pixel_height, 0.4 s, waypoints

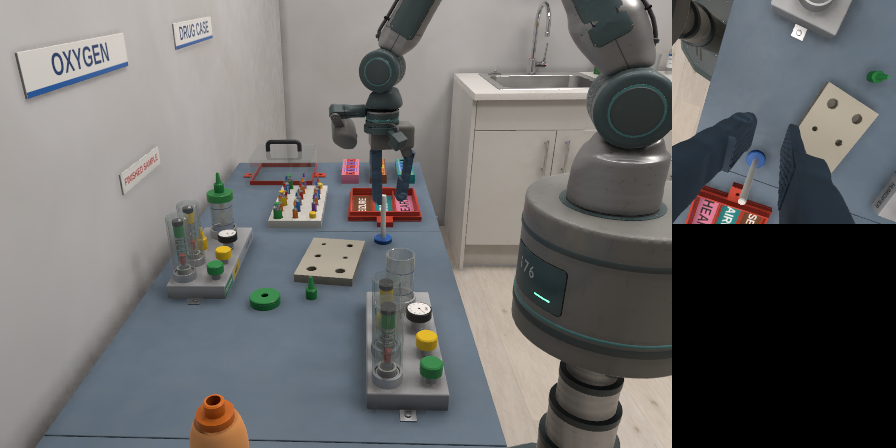R 84 386 1030, 0 100 -1, -100 0 -6, 29. Base. Camera 549, -1 40 92, 100 2 0

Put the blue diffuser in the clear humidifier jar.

R378183153501490500500 B500500500
